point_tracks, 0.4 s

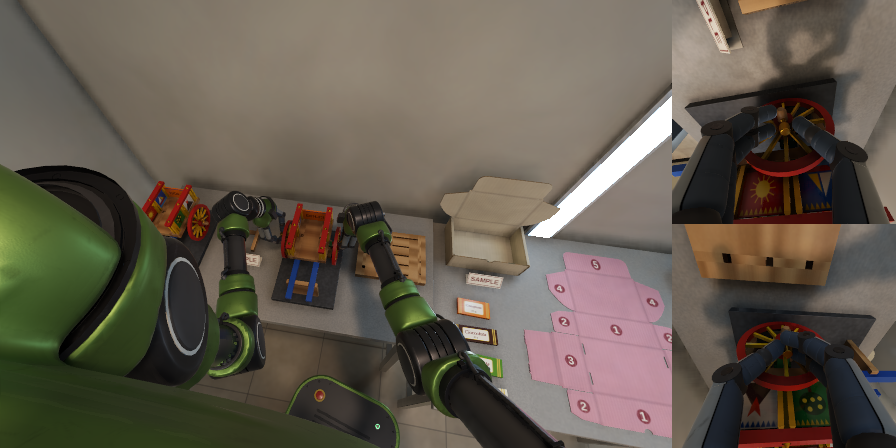R 26 52 972, -20 56 80, 1 82 -57, 0, tips 0 -8 145, 12 5 145, -12 13 148. L -184 30 997, 24 56 80, 41 -80 44, 17, tips 0 18 146, 12 -16 146, -12 -16 147. Base. Head 25 57. Camera 1786, 0 -54 -84
0: (352.8, 217.8, 0.876)
1: (343.3, 236.8, 0.978)
2: (343.5, 242.3, 0.967)
3: (0.000, -0.008, 0.145)
4: (0.012, 0.005, 0.145)
5: (-0.012, 0.013, 0.148)
10: (262.3, 210.3, 0.901)
11: (280.9, 227.6, 1.005)
12: (275.3, 236.9, 0.989)
13: (0.000, 0.018, 0.146)
14: (0.012, -0.016, 0.146)
15: (-0.012, -0.016, 0.147)
base: (0.000, 0.000, 0.000)
head: (0.434, 1.000)

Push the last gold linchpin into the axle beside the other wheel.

0: (352.4, 219.3, 0.883)
1: (343.1, 237.5, 0.987)
2: (343.3, 243.9, 0.973)
3: (0.000, -0.011, 0.146)
4: (0.012, 0.007, 0.145)
5: (-0.012, 0.015, 0.148)
10: (262.3, 210.3, 0.901)
11: (281.0, 227.5, 1.005)
12: (275.3, 237.0, 0.989)
14: (0.012, -0.017, 0.146)
